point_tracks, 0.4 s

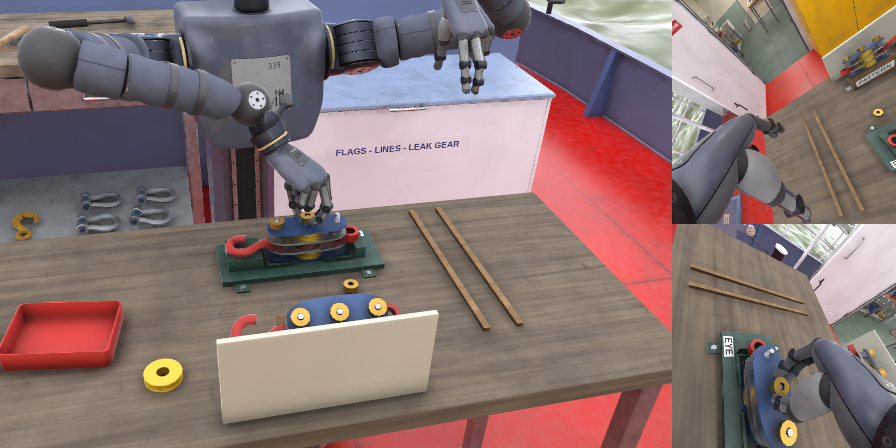R -52 -20 1206, -4 84 54, 92 24 -32, 18, tips 13 30 124, 24 64 125, 6 64 126, -10 43 56, -22 42 51. L 209 -265 1178, -4 84 54, -36 -52 78, 96, tips 15 12 123, 23 -106 124, 6 -106 125, -10 -40 66, -21 -39 60. Base. Camera 734, 4 -84 -54
0: (307.3, 152.7, 1.142)
1: (296.7, 209.6, 1.213)
2: (315.8, 214.7, 1.200)
3: (0.013, 0.030, 0.124)
4: (0.024, 0.064, 0.125)
5: (0.006, 0.064, 0.126)
6: (-0.010, 0.043, 0.056)
7: (-0.022, 0.042, 0.051)
10: (462.7, 4.8, 1.113)
11: (437.4, 63.0, 1.223)
12: (469.8, 85.3, 1.133)
13: (0.015, 0.012, 0.123)
14: (0.023, -0.106, 0.124)
15: (0.006, -0.106, 0.125)
16: (-0.010, -0.040, 0.066)
17: (-0.021, -0.039, 0.060)
base: (0.000, 0.000, 0.000)

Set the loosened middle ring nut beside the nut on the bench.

0: (307.0, 149.6, 1.140)
1: (300.4, 207.8, 1.208)
2: (312.2, 210.8, 1.201)
3: (0.015, 0.043, 0.121)
4: (0.023, 0.056, 0.123)
5: (0.006, 0.057, 0.123)
6: (-0.010, 0.043, 0.055)
7: (-0.021, 0.041, 0.052)
10: (463.0, 4.8, 1.114)
11: (437.7, 63.0, 1.224)
12: (470.1, 85.3, 1.133)
16: (-0.010, -0.041, 0.066)
